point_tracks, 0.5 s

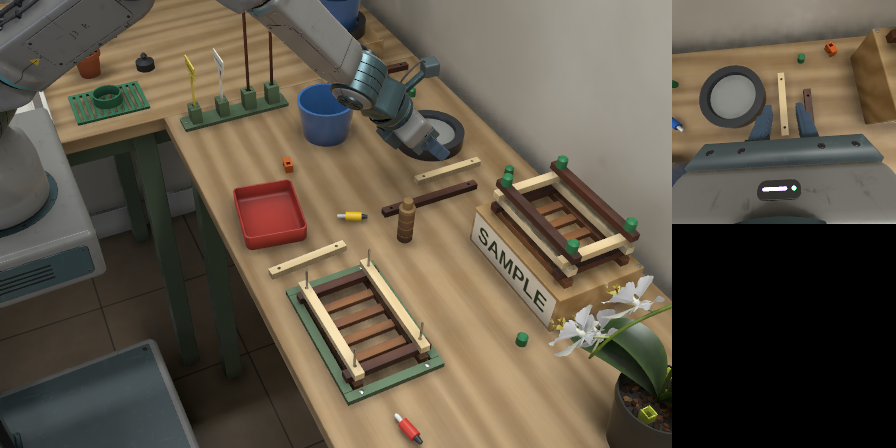R 167 -131 1231, 60 36 72, 43 62 -66, 33. Base. Camera 828, 1 -72 -69
0: (395.7, 112.0, 1.145)
1: (425.9, 136.7, 1.249)
2: (442.0, 153.8, 1.214)
base: (0.000, 0.000, 0.000)

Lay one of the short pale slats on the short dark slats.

0: (396.5, 116.9, 1.152)
1: (426.1, 140.9, 1.256)
2: (442.4, 158.0, 1.221)
